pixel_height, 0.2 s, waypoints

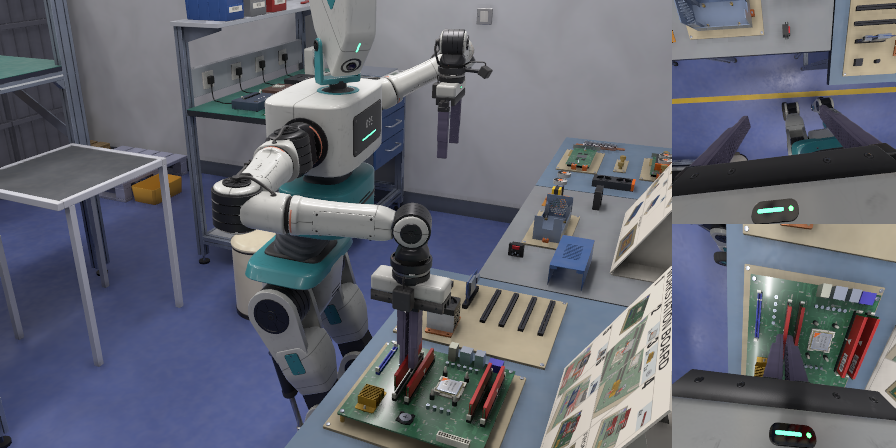R 119 693 997, 1 100 0, 90 -1 -44, 5. L 280 497 1650, 0 100 0, -36 0 -93, 128. Base. Camera 756, -1 40 92, 100 2 0

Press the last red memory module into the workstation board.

R408360059500500500495 L447145259 B500500500
